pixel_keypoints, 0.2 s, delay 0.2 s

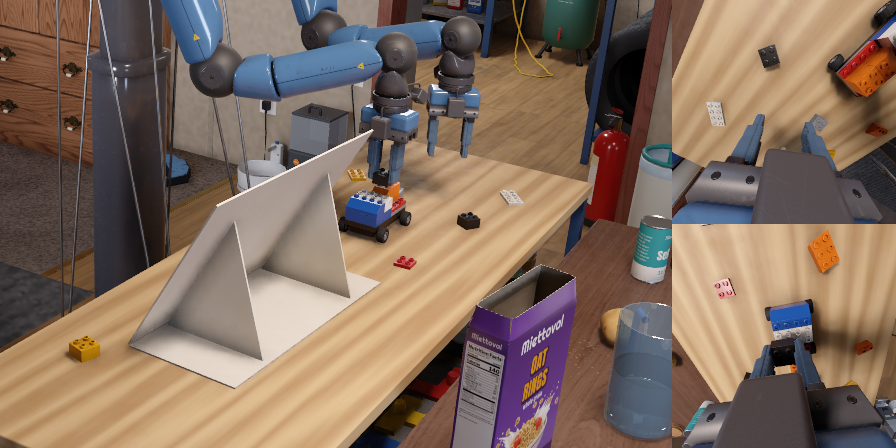R 88 -92 2022, -8 92 39, -88 -25 41, 31. L 217 -145 2157, -7 92 39, -100 -5 -6, 54. Base. Camera 1687, 7 -92 -39

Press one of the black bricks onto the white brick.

R552341503550437506541433500 L617299500 B500500500
